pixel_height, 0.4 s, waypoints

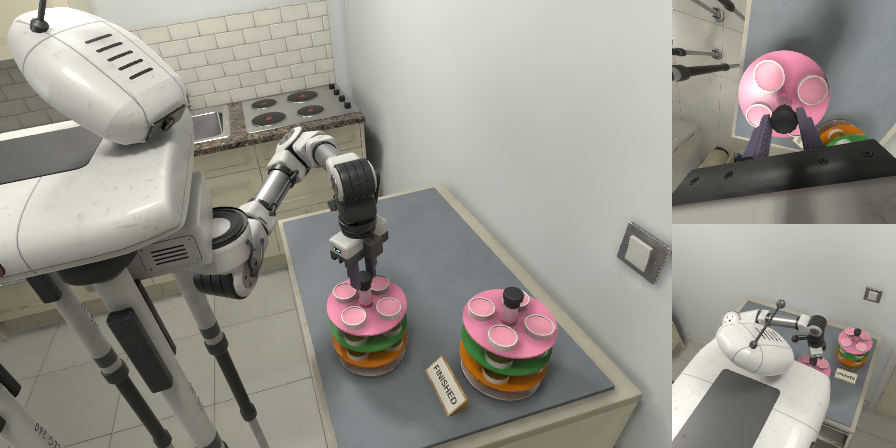R -10 571 613, 0 100 1, 72 0 69, 34. Base. Camera 808, -7 58 81, 99 11 0

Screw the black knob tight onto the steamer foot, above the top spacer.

R363278234500500500512 B500500500
